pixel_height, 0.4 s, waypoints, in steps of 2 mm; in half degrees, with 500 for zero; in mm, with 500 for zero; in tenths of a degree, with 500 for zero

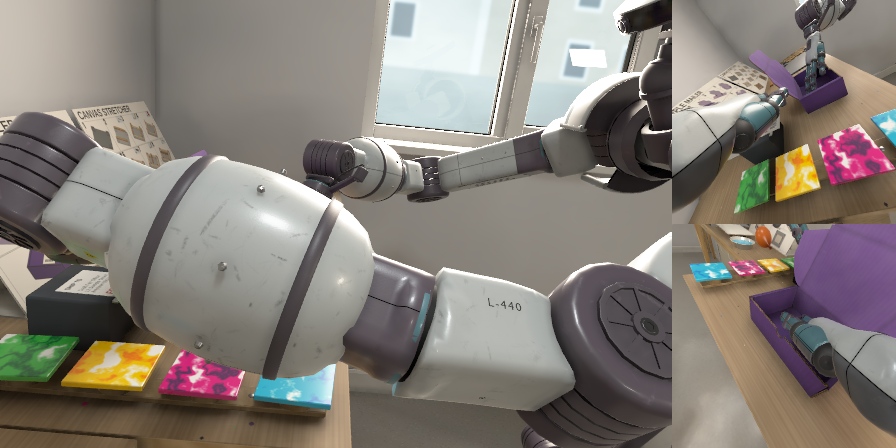R -19 376 862, 28 95 -18, -81 13 -57, 36, tips 73 128 92, 38 177 119, 6 190 125. L -216 291 523, -3 98 20, 14 21 -97, 31, tips 75 -127 91, 37 -173 124, 6 -184 132. Base. Camera 1227, 3 28 96, 99 -10 0

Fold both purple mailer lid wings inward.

R307287420505501491485t500500500i500500501m492477521 L133316459500509500504t497499501i501495495m500495494 B500500500
